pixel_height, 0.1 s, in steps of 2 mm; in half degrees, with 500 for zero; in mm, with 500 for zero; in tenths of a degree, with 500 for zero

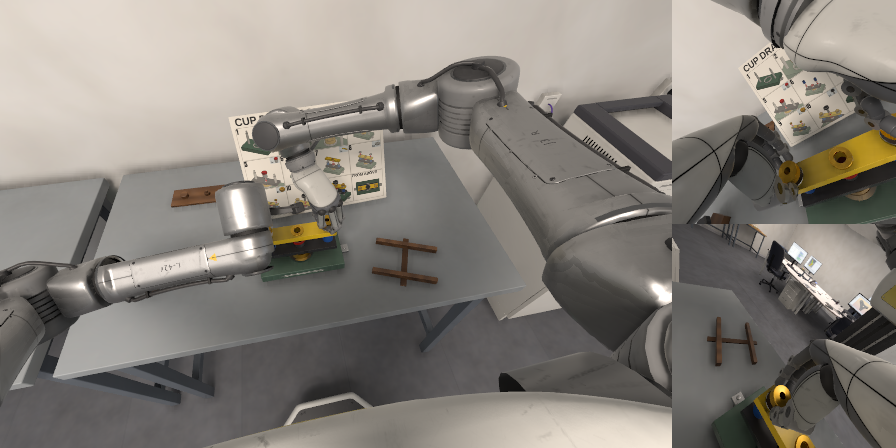R -21 556 427, 0 100 -1, 60 -1 -80, 27, tips 15 28 134, 26 70 136, 7 72 136, -11 43 71. L -171 556 398, 0 100 -1, 38 0 -92, 28, tips 15 -27 134, 26 -72 136, 6 -71 136, -11 -43 71. Base. Camera 1555, 0 80 60, 100 0 0

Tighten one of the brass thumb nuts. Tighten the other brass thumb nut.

R326219499500500500483t502513497i499496498m499494497r500501498 L262228500500500500498t500501500i500501500m500505500r500500500 B500500500
